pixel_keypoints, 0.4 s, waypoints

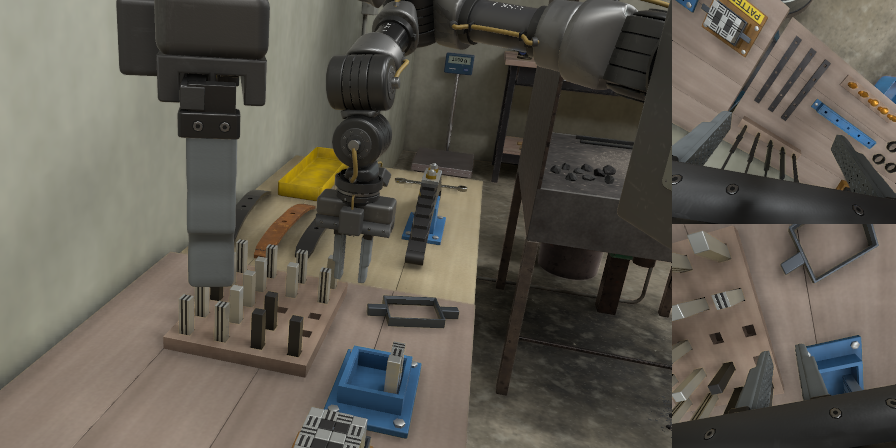R 23 73 974, -7 93 36, 97 15 -19, 26. L -68 -5 356, -8 93 36, 16 37 -91, 110. Base. Camera 537, 8 -93 -36

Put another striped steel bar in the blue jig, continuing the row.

R496441578478541575504547575 L379148500 B500500500
